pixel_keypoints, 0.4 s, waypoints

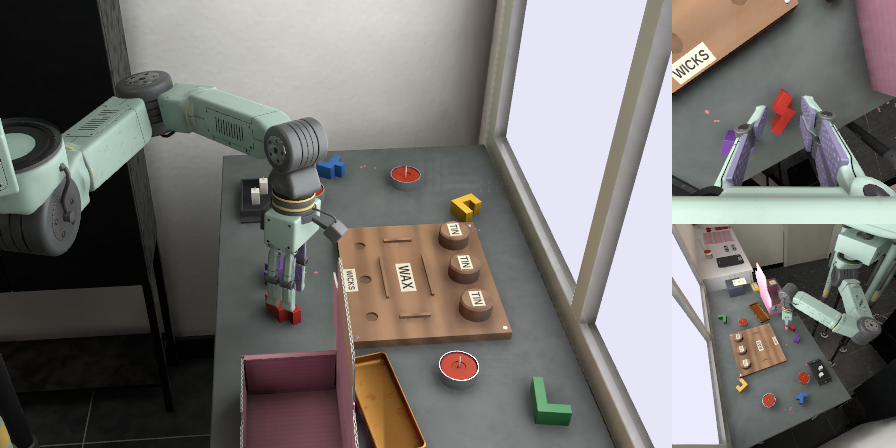R -72 100 1261, -6 86 50, -43 43 -79, 43. Base. Camera 1672, 0 -79 -61

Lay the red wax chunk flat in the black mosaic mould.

R482498502460576502455609498 B500500500
